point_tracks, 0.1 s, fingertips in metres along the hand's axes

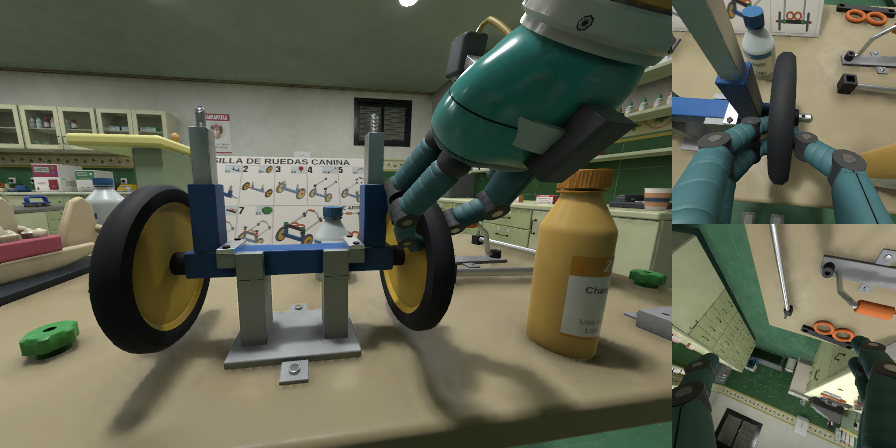R 391 -129 455, 18 57 80, -92 39 -7, 126, tips 0 -75 146, 12 74 147, -12 74 147. L 86 5 214, -14 58 80, 99 1 17, 2, tips 0 7 145, 12 -11 146, -12 -12 146. Base. Head -8 9. Camera 1075, 0 -99 -15
0: (565.9, 99.6, 0.359)
1: (558.3, 146.0, 0.460)
2: (496.4, 172.8, 0.450)
3 thumb: (0.000, -0.075, 0.146)
4 index: (0.012, 0.074, 0.147)
5 middle: (-0.012, 0.074, 0.147)
10: (531.6, 100.0, 0.118)
11: (436.1, 228.4, 0.216)
12: (415.0, 228.3, 0.212)
13 thumb: (0.000, 0.007, 0.145)
14 index: (0.012, -0.011, 0.146)
15 middle: (-0.012, -0.012, 0.146)
base: (0.000, 0.000, 0.000)
head: (-0.138, 0.149)

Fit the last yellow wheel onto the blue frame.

0: (567.4, 99.3, 0.357)
1: (555.3, 148.2, 0.458)
2: (502.3, 172.4, 0.446)
3 thumb: (0.000, -0.063, 0.146)
4 index: (0.012, 0.061, 0.147)
5 middle: (-0.012, 0.061, 0.147)
10: (531.6, 99.8, 0.118)
11: (435.2, 228.3, 0.216)
12: (415.9, 228.1, 0.213)
